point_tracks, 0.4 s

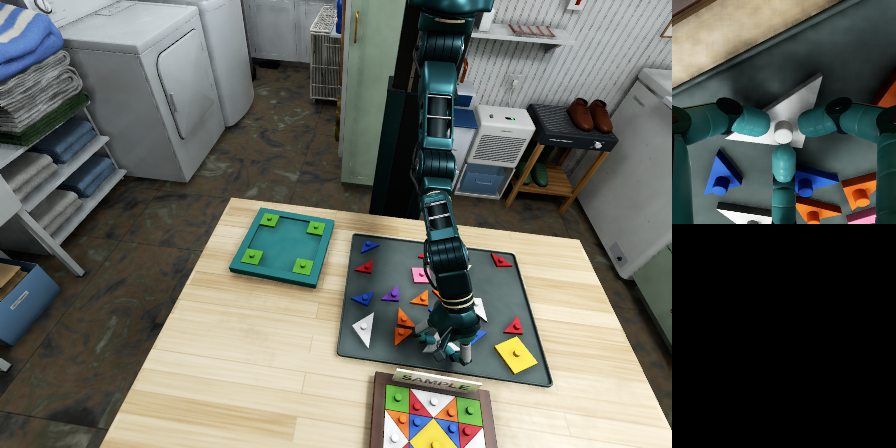R 234 267 749, -3 68 73, -45 -66 60, 24, tips 0 -20 136, 18 10 136, -18 10 136. Base. Camera 732, 4 -69 -73
0: (454.7, 316.3, 0.661)
1: (445.4, 350.6, 0.736)
2: (432.8, 333.5, 0.762)
3: (0.000, -0.020, 0.136)
4: (0.018, 0.010, 0.136)
5: (-0.018, 0.010, 0.136)
base: (0.000, 0.000, 0.000)

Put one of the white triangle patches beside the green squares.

0: (454.7, 316.4, 0.661)
1: (443.7, 348.4, 0.739)
2: (434.4, 335.7, 0.759)
3: (0.000, -0.014, 0.136)
4: (0.012, 0.007, 0.136)
5: (-0.012, 0.007, 0.136)
